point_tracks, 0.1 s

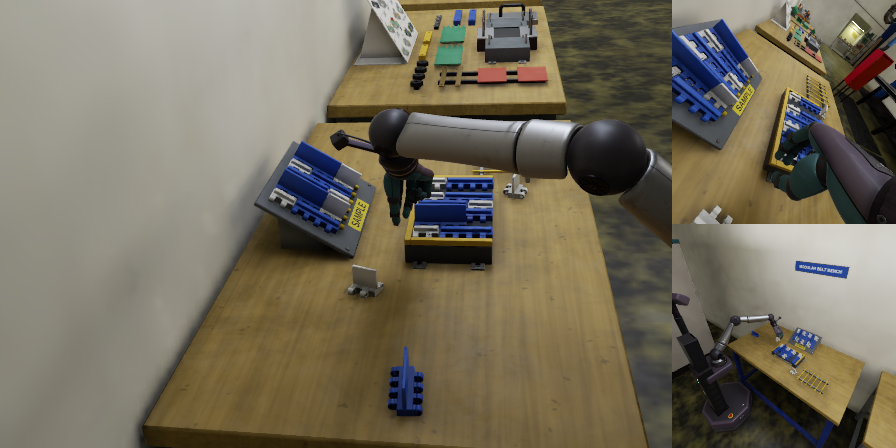R 116 -18 1449, 0 88 48, 36 -45 82, 16, tips 15 32 124, 24 62 125, 6 63 125, -10 40 66, -22 39 59. Base. Camera 766, -8 -89 -45
0: (400.6, 153.5, 1.391)
1: (395.1, 217.4, 1.434)
2: (400.7, 208.8, 1.464)
3: (0.015, 0.032, 0.124)
4: (0.024, 0.062, 0.125)
5: (0.006, 0.063, 0.125)
6: (-0.010, 0.040, 0.066)
7: (-0.022, 0.039, 0.059)
base: (0.000, 0.000, 0.000)

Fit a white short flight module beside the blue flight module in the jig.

0: (381.6, 170.7, 1.356)
1: (372.1, 234.3, 1.403)
2: (380.4, 225.6, 1.431)
3: (0.015, 0.031, 0.125)
4: (0.024, 0.063, 0.125)
7: (-0.021, 0.039, 0.060)
